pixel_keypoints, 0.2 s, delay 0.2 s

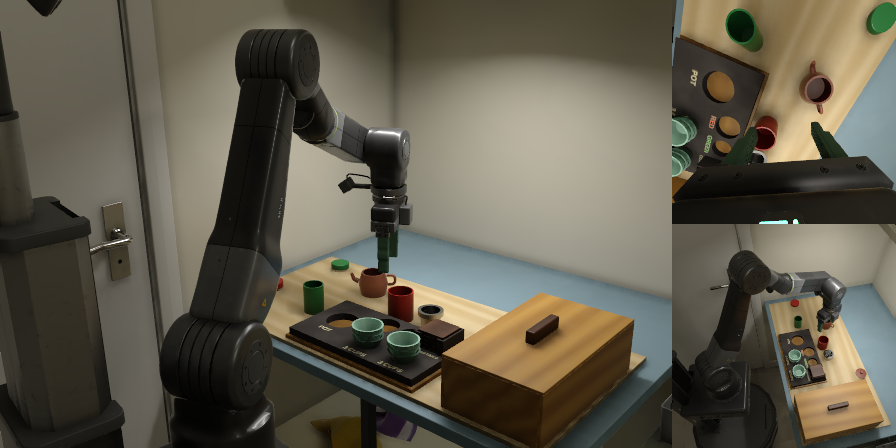R 104 68 1448, 1 95 32, 27 -31 91, 76. Base. Camera 641, -3 -95 -32

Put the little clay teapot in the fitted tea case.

R535463553535558551538533550 B500500500
